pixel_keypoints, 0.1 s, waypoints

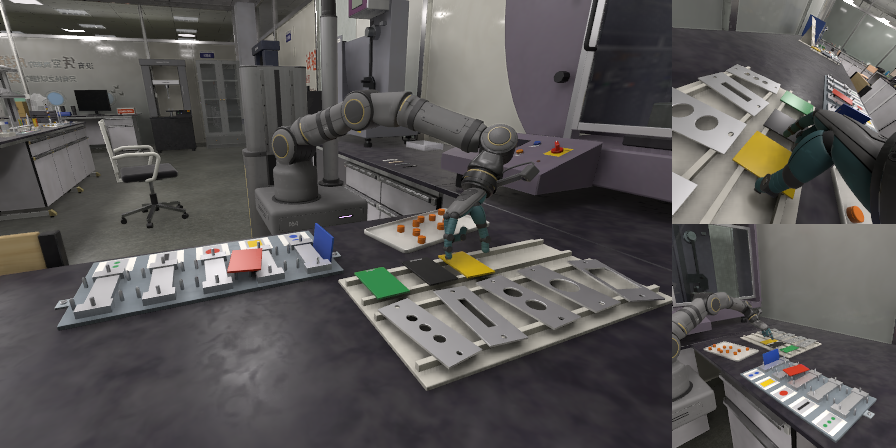R 238 47 632, 12 99 2, -95 12 -30, 46, tips 13 -1 104, 13 79 105, 5 36 63. Base. Camera 1112, -1 -94 -35

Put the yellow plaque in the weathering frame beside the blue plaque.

R619456511640549510614556512t500499500i500499500m500500499
